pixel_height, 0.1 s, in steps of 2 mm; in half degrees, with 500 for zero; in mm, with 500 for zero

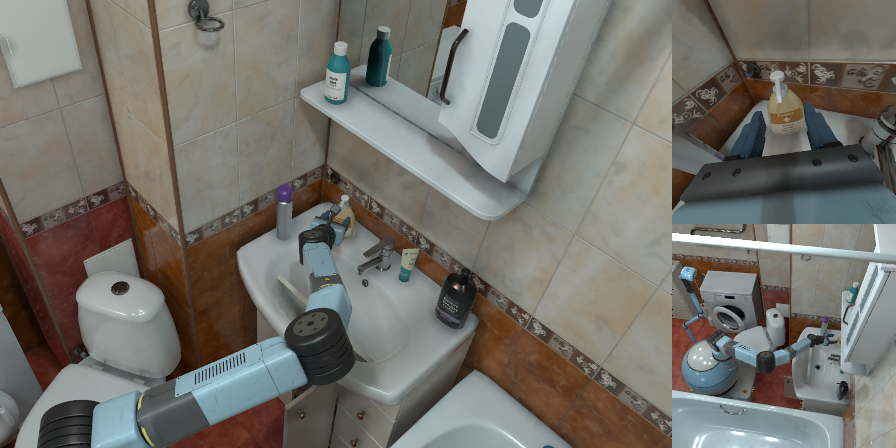R 108 1180 1260, 31 33 89, 95 0 -33, 54. Camera 1780, 6 69 72, 100 -9 0

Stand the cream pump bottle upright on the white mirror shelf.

R336218300500500500500
